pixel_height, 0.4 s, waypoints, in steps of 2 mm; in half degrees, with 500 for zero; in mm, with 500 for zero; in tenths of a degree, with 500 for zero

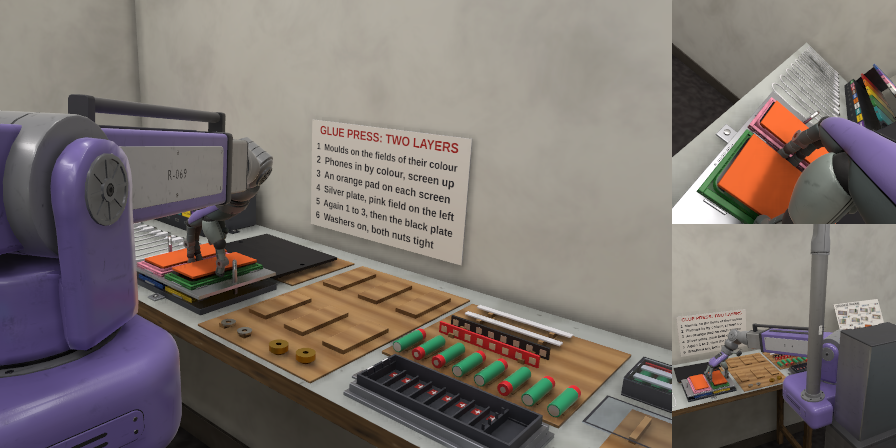R -229 378 1079, 1 100 1, -72 0 69, 62, tips 15 7 123, 24 84 123, 6 85 123, -8 28 64, -17 31 57. Base. Camera 1237, 1 27 96, 100 -2 0

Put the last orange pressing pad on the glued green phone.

R206262430500500500503t500498500i500502500m500502500r499500500l500500500 B500500500
